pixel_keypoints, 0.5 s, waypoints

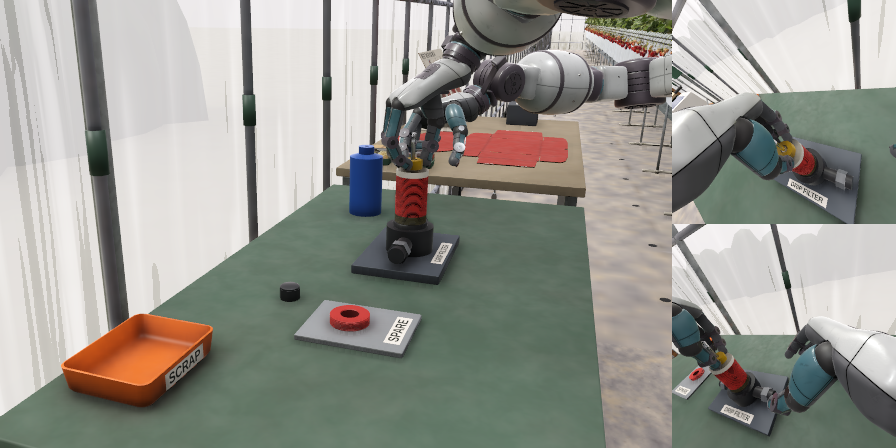R 185 -135 1255, -21 87 -45, -96 -10 25, 51, tips 22 9 153, 22 107 155, 8 55 93. L 134 -116 1095, 0 95 32, 91 -13 39, 23, tips 21 -35 153, 34 -78 154, 9 -78 154. Base. Camera 1171, 1 -95 -31

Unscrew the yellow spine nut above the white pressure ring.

R602345511611414503573409507t500500500i500501500m500500500 L578294503575396505575402496t503487497i498506498m500505498 B501500500
